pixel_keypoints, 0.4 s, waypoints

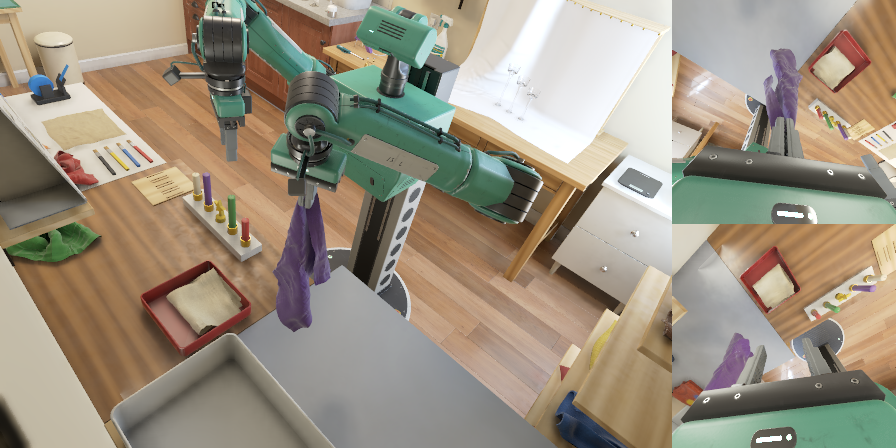R -217 -157 837, -13 75 65, -36 -65 67, 54. L -53 -44 733, -10 55 83, -94 -33 11, 2. Base. Camera 1727, 14 -73 -67

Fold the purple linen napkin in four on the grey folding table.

R378302523389399520391372525 L470376504466453497473458495 B500500500
